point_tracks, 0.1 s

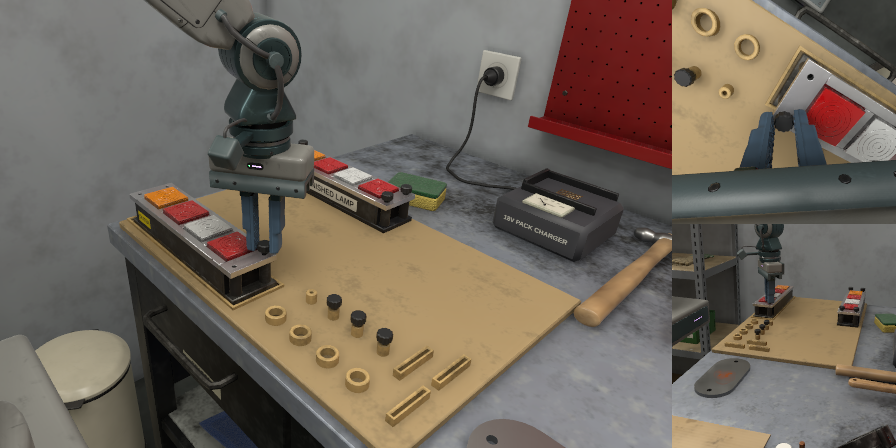R -88 20 657, -4 88 47, -98 -13 16, 18. Base. Camera 415, 5 -88 -48
0: (260.9, 146.1, 0.600)
1: (278.2, 241.1, 0.654)
2: (248.7, 237.0, 0.660)
base: (0.000, 0.000, 0.000)

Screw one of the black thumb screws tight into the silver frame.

0: (260.6, 145.7, 0.599)
1: (283.0, 241.6, 0.652)
2: (243.4, 236.2, 0.660)
